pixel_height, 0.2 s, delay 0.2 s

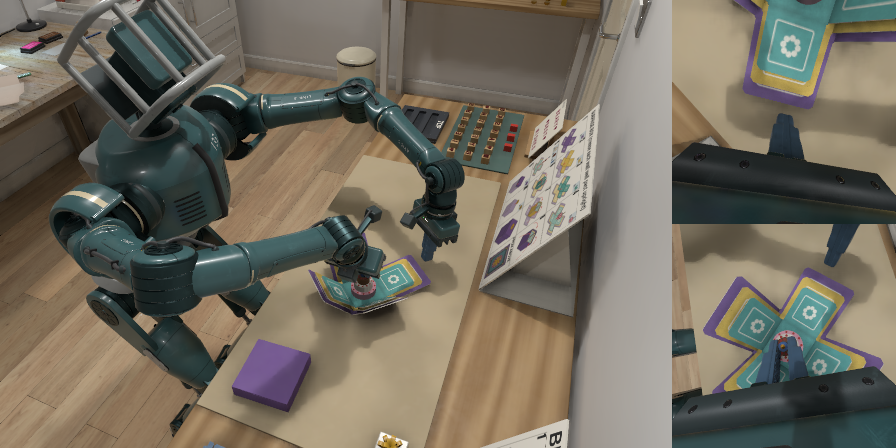R 32 761 725, 20 87 46, 92 0 -40, 12. L 179 796 802, -8 100 -4, -40 0 91, 0. Base. Camera 837, -2 66 75, 100 3 0

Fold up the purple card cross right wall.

R362271071499500501497 L430257038502503498501 B500500500
